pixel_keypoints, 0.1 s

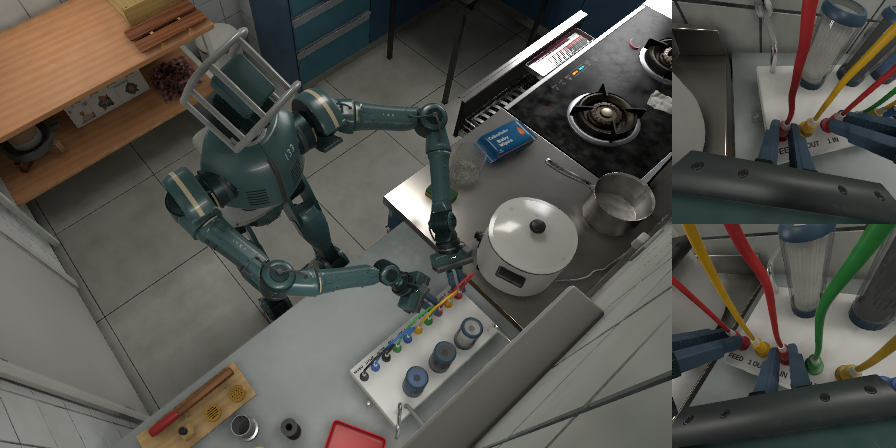R 291 243 1397, 74 54 39, -36 82 -43, 14. L 360 192 1421, 26 94 20, -95 29 -11, 14. Base. Camera 1424, -5 -49 -87

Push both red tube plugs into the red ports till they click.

R571598511599623511596632515 L611543512615599516622596515 B500500500
